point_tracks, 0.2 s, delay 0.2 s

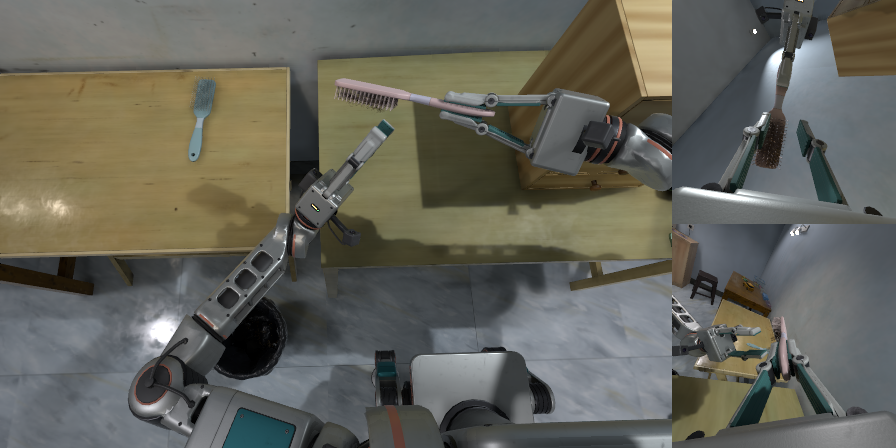R 170 -168 567, -93 -29 23, 16 -87 -48, 10. L 67 -141 637, 58 -62 -53, 33 -41 85, 45. Camera 1649, 0 -27 -96
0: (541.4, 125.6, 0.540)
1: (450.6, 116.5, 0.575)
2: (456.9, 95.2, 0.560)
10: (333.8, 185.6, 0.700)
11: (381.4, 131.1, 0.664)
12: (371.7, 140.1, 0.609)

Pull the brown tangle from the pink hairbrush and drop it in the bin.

0: (541.4, 125.8, 0.540)
1: (451.7, 113.0, 0.572)
2: (455.9, 99.0, 0.563)
10: (321.4, 179.8, 0.705)
11: (369.6, 126.7, 0.670)
12: (358.6, 135.0, 0.615)
